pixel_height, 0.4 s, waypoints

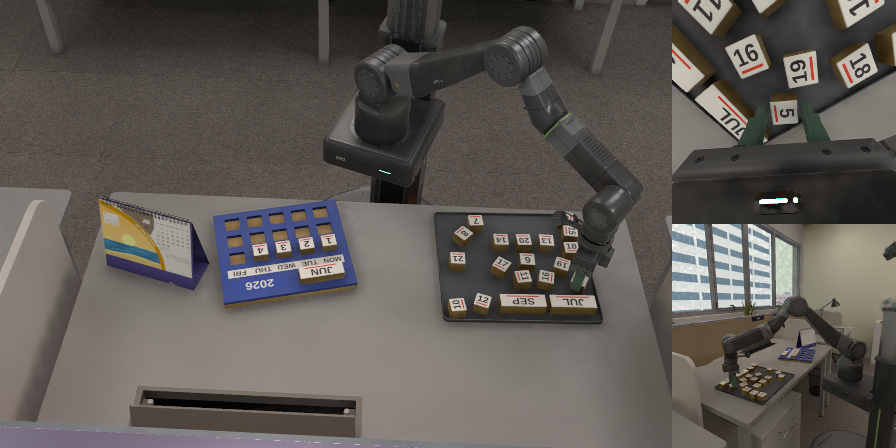R 562 1410 1093, 0 100 0, 51 0 86, 42. Base. Camera 1448, 1 75 66, 100 -1 0

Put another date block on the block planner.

R579277035500500500480 B500500500
